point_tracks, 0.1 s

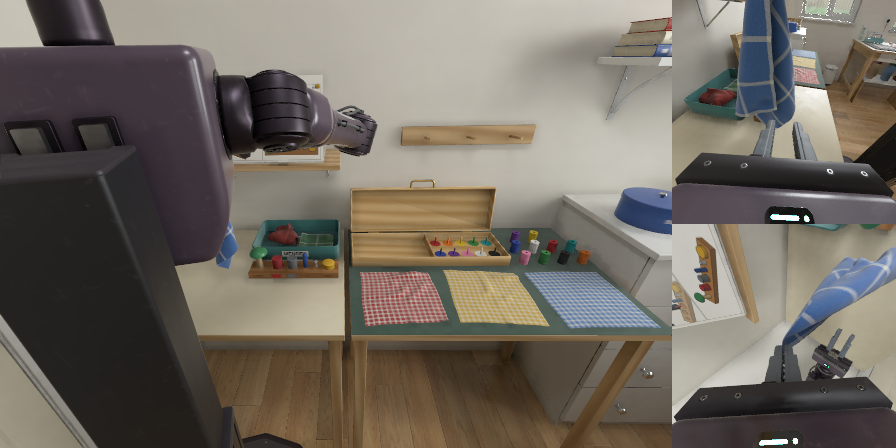R -385 -162 874, -53 27 81, 9 96 -27, 2. L -500 40 938, 94 25 25, 10 48 -87, 24. Base. Camera 1482, -2 -88 -48
0: (207.4, 145.8, 0.778)
1: (199.5, 162.4, 0.877)
2: (199.2, 169.4, 0.871)
10: (127.1, 226.4, 0.908)
11: (167.9, 240.1, 0.918)
12: (173.2, 232.6, 0.957)
base: (0.000, 0.000, 0.000)

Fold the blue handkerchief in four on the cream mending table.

0: (207.4, 145.8, 0.778)
1: (199.4, 162.7, 0.877)
2: (199.2, 169.1, 0.872)
